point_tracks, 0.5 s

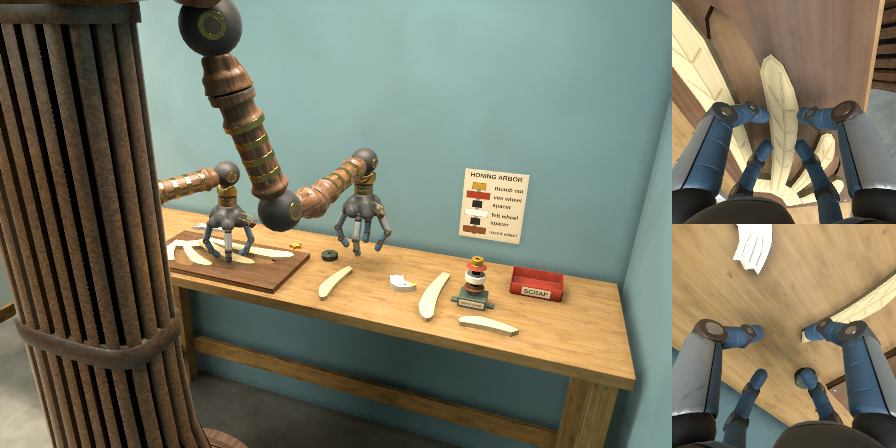R 85 66 1694, -1 92 39, -96 -12 26, 84, tips 0 -52 179, 53 0 179, 0 51 179, -52 0 179. L -362 97 1744, -7 90 42, 18 43 -89, 57, tips 0 38 178, 40 -1 178, 0 -38 178, -37 0 178. Base. Camera 1664, 0 -92 -38
0: (362.0, 209.1, 1.648)
1: (376.4, 245.3, 1.681)
2: (345.7, 241.2, 1.708)
3: (0.000, -0.052, 0.179)
4: (0.053, 0.000, 0.179)
5: (0.000, 0.051, 0.179)
6: (-0.052, 0.000, 0.179)
10: (227.0, 219.5, 1.694)
11: (227.7, 257.2, 1.710)
12: (227.8, 246.4, 1.778)
13: (0.000, 0.038, 0.178)
14: (0.040, -0.001, 0.178)
15: (0.000, -0.038, 0.178)
16: (-0.037, 0.000, 0.178)
base: (0.000, 0.000, 0.000)

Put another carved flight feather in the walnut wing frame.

0: (362.0, 209.1, 1.648)
1: (376.5, 245.3, 1.681)
2: (345.6, 241.2, 1.708)
3: (0.000, -0.053, 0.179)
4: (0.052, 0.000, 0.179)
6: (-0.051, -0.001, 0.179)
10: (225.1, 220.0, 1.700)
11: (227.4, 256.9, 1.718)
12: (227.6, 248.9, 1.774)
13: (0.000, 0.033, 0.176)
14: (0.032, 0.004, 0.175)
15: (-0.003, -0.034, 0.177)
16: (-0.034, -0.003, 0.177)
